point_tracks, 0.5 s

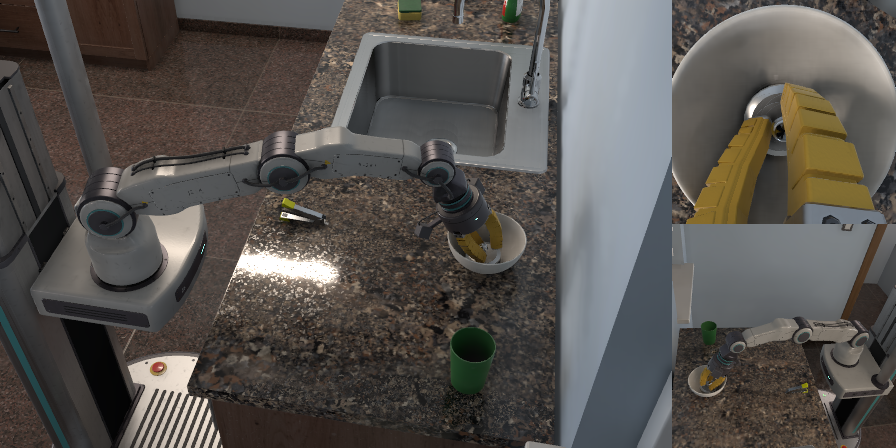R 293 49 1529, 48 64 60, 43 42 -79, 20. Camera 1132, -2 -72 -69
0: (461.8, 208.5, 1.457)
1: (479.3, 243.8, 1.545)
2: (491.4, 253.1, 1.514)

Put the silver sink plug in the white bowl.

0: (461.9, 209.8, 1.460)
1: (477.3, 243.4, 1.554)
2: (493.8, 256.1, 1.510)
